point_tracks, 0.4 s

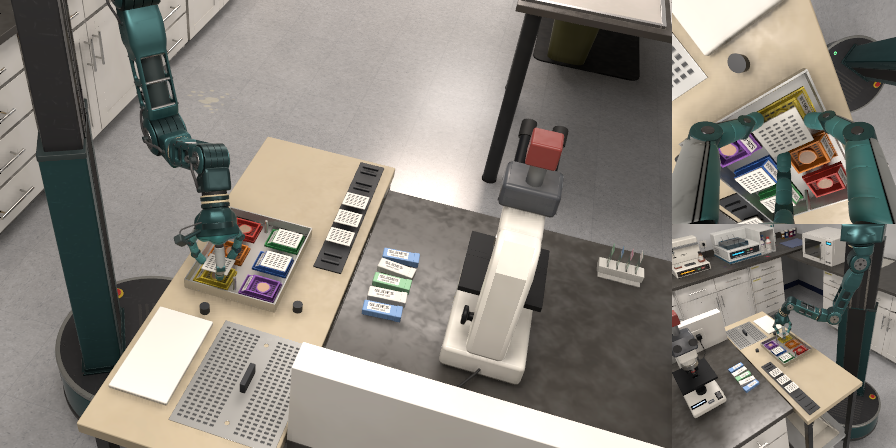R -262 85 1665, -8 74 66, -24 -66 71, 56, tips 0 -36 153, 31 18 152, -32 19 152. Base. Camera 2136, 8 -74 -66
0: (215.4, 221.1, 1.585)
1: (218.7, 273.7, 1.638)
2: (214.5, 249.8, 1.692)
3: (0.000, -0.036, 0.153)
4: (0.031, 0.018, 0.152)
5: (-0.032, 0.019, 0.152)
base: (0.000, 0.000, 0.000)

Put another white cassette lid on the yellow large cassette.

0: (214.4, 224.7, 1.591)
1: (217.6, 274.4, 1.649)
2: (214.3, 255.1, 1.692)
3: (0.000, -0.033, 0.151)
4: (0.031, 0.016, 0.152)
5: (-0.029, 0.016, 0.152)
